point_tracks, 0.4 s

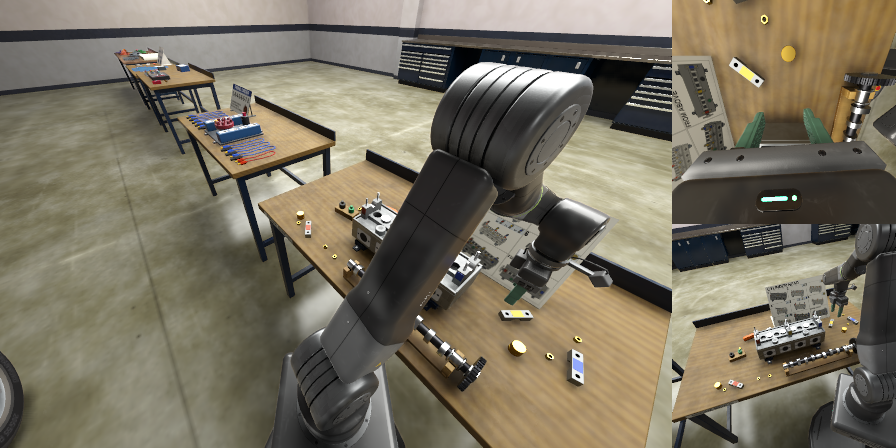R 450 169 603, 0 75 66, -72 46 -52, 56. Base. Camera 703, 0 -75 -66
0: (541.7, 259.1, 0.523)
1: (519.2, 281.6, 0.622)
2: (509.2, 299.7, 0.583)
base: (0.000, 0.000, 0.000)

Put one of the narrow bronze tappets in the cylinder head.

0: (556.6, 298.9, 0.531)
1: (533.4, 315.8, 0.628)
2: (522.3, 334.6, 0.591)
